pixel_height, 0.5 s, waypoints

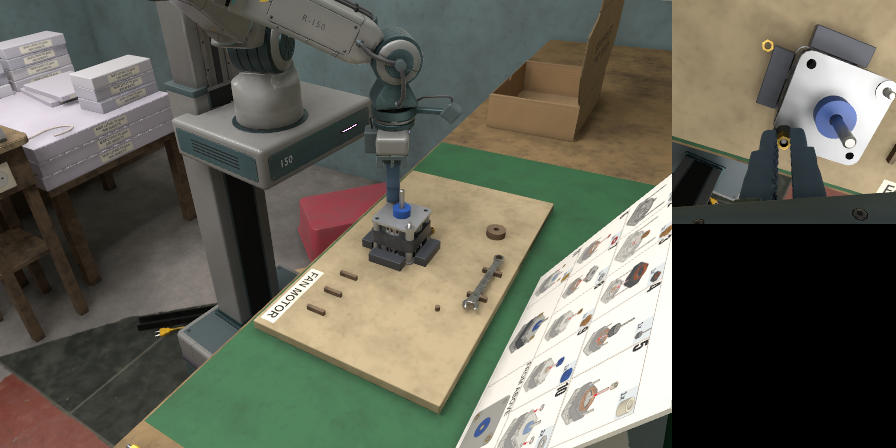R 72 442 755, 0 100 -1, -14 -1 -99, 9. Camera 545, -3 55 83, 100 5 0

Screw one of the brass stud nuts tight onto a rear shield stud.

R392191103500617499491
